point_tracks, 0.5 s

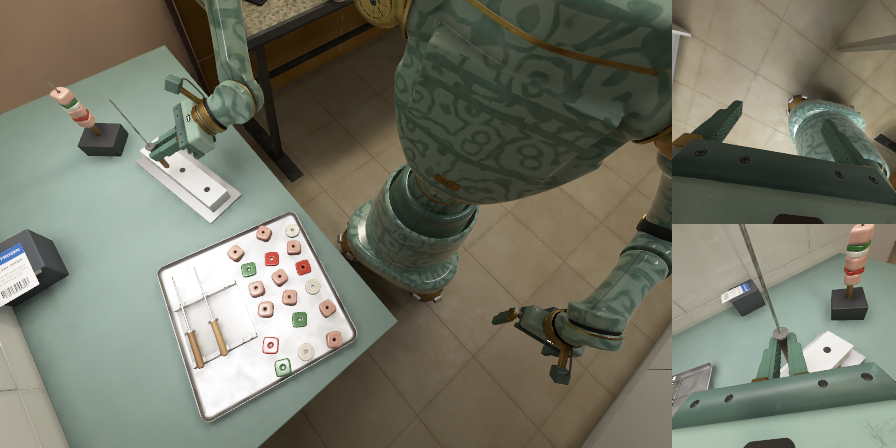R -369 -150 651, -87 44 20, -33 -85 42, 11. L 423 253 719, -5 41 91, -84 -51 19, 110. Base. Camera 1413, 5 -41 -91
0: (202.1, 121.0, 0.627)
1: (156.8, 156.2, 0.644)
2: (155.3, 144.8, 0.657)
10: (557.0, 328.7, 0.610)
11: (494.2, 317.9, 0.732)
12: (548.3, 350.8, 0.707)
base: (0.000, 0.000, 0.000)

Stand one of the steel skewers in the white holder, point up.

0: (202.1, 117.6, 0.643)
1: (155.5, 149.7, 0.656)
2: (153.9, 142.4, 0.663)
10: (557.0, 328.8, 0.610)
11: (494.2, 317.9, 0.731)
12: (548.3, 350.9, 0.707)
